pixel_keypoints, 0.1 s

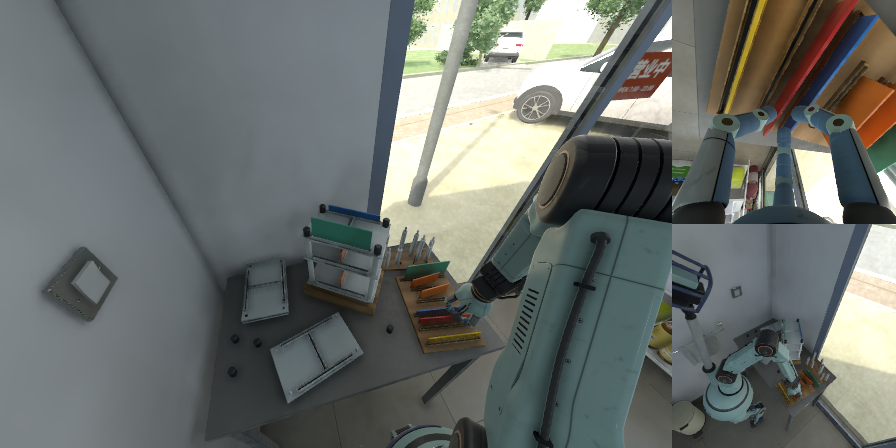R 396 285 724, -1 65 76, -9 -76 64, 21, tips 0 -19 147, 16 9 147, -16 9 147. Base. Camera 747, 0 -76 -65

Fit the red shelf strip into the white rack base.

R637610504621638509618623500t500500500i501500500m499500500
